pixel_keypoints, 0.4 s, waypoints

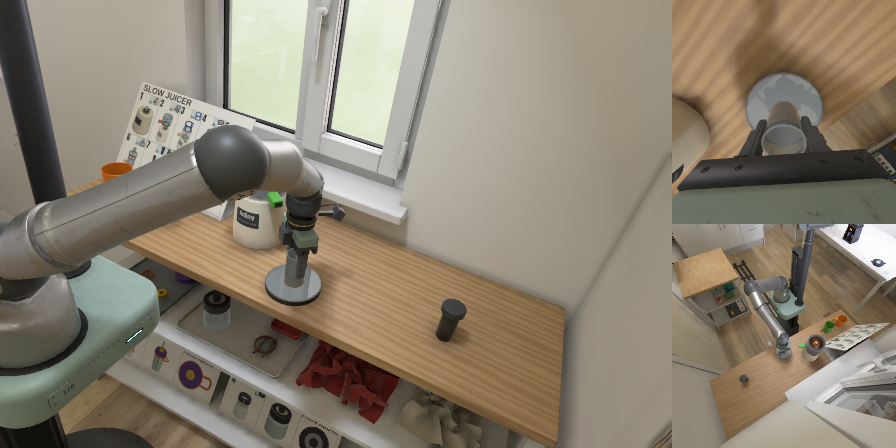R -95 99 1082, -14 83 54, 40 55 -73, 48. Camera 749, 14 -83 -54

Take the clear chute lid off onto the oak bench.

R464499501452543511466582490
